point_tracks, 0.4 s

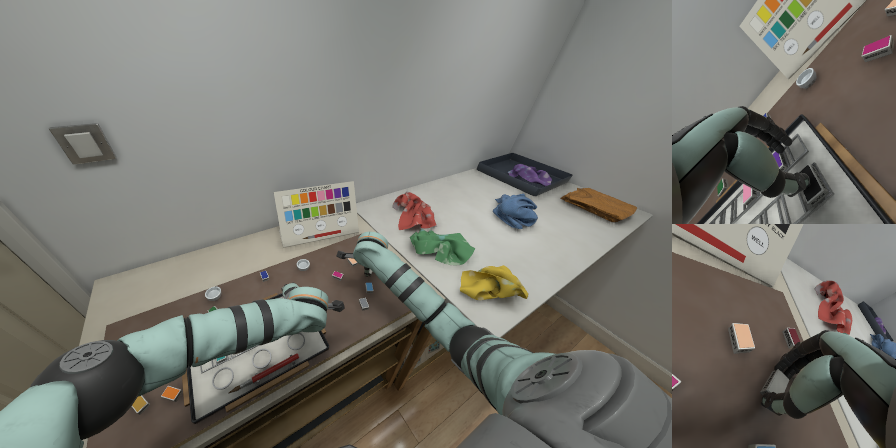R 106 145 781, -4 78 62, 40 -55 73, 26, tips 13 20 104, 18 59 105, 3 59 105. L -111 219 644, -11 70 70, 48 66 -58, 37, tips 13 -15 104, 18 -64 106, 3 -65 106. Base. Camera 626, 4 -78 -62
0: (373.3, 240.4, 0.707)
1: (365.7, 273.1, 0.765)
2: (370.1, 263.2, 0.798)
3: (0.013, 0.020, 0.104)
4: (0.018, 0.059, 0.105)
5: (0.003, 0.059, 0.105)
10: (292.8, 281.3, 0.559)
11: (297.4, 315.1, 0.627)
12: (289.1, 296.7, 0.660)
13: (0.013, -0.015, 0.104)
14: (0.018, -0.064, 0.106)
15: (0.003, -0.065, 0.106)
base: (0.000, 0.000, 0.000)

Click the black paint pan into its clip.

0: (371.2, 239.0, 0.698)
1: (364.5, 270.5, 0.761)
2: (367.5, 263.7, 0.784)
3: (0.013, 0.026, 0.103)
4: (0.018, 0.056, 0.104)
5: (0.003, 0.057, 0.104)
10: (292.6, 281.7, 0.559)
11: (297.3, 315.3, 0.627)
12: (289.1, 297.0, 0.660)
13: (0.013, -0.014, 0.105)
14: (0.018, -0.063, 0.106)
15: (0.003, -0.064, 0.105)
